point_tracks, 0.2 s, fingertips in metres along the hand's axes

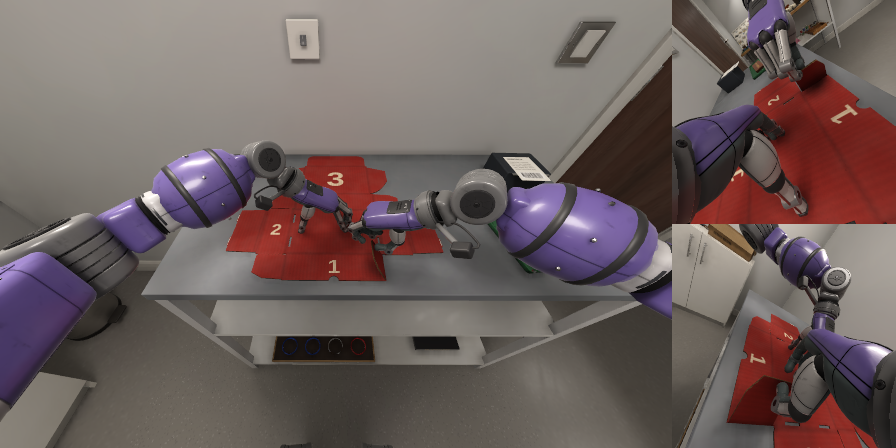R 71 47 478, -19 60 77, -92 -38 7, 9, tips 18 31 106, 17 65 107, 6 44 75, -10 40 66. L -29 10 566, 2 66 75, -100 8 -4, 96, tips 14 11 123, 21 -99 126, 5 -101 124, -12 -103 122. Base. Head 0 48. Camera 441, 0 -67 -74
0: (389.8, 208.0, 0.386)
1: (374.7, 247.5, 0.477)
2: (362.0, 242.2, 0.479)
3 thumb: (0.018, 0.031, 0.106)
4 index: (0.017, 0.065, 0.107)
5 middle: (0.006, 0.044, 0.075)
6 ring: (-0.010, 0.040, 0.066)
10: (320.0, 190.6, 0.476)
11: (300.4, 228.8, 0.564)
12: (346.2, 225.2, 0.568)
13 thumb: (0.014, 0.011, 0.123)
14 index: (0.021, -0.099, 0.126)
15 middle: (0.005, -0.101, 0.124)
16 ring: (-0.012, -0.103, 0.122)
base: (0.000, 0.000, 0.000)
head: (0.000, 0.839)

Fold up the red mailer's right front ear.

0: (378.4, 215.9, 0.403)
1: (366.3, 252.7, 0.495)
2: (353.2, 247.1, 0.497)
3 thumb: (0.018, 0.029, 0.107)
6 ring: (-0.010, 0.040, 0.067)
10: (320.3, 196.4, 0.488)
11: (302.9, 232.9, 0.575)
12: (342.0, 230.4, 0.581)
13 thumb: (0.015, 0.006, 0.125)
14 index: (0.021, -0.100, 0.126)
15 middle: (0.004, -0.100, 0.125)
16 ring: (-0.013, -0.103, 0.122)
